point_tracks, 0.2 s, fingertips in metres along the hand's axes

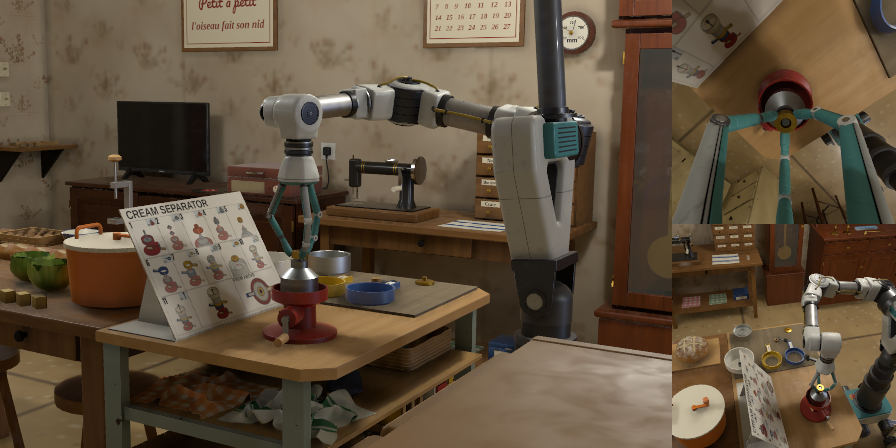R -79 59 1983, -1 99 14, 99 3 -16, 27, tips 0 -17 199, 18 12 199, -18 12 199. Base. Camera 526, 1 -99 -14
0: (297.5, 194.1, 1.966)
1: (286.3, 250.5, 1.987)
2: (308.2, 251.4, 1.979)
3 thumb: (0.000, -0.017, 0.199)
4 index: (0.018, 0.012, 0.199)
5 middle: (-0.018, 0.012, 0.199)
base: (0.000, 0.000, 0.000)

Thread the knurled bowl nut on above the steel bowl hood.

0: (297.8, 194.4, 1.968)
1: (292.5, 250.2, 1.996)
2: (302.7, 252.2, 1.974)
3 thumb: (0.000, -0.001, 0.194)
4 index: (-0.008, 0.001, 0.189)
5 middle: (0.006, -0.001, 0.189)
